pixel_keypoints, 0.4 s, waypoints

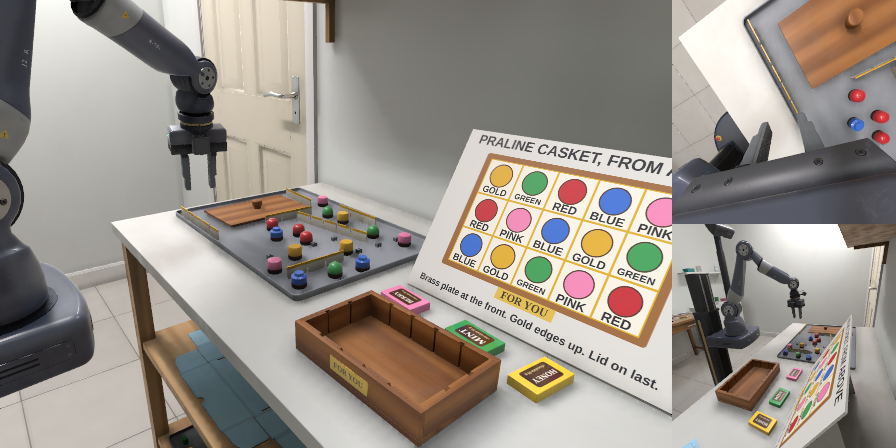R -291 -89 1009, -8 89 46, 90 -13 41, 39. Base. Camera 393, 1 -94 -34

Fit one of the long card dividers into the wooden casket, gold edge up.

R360374561351453556373447561 B500500500
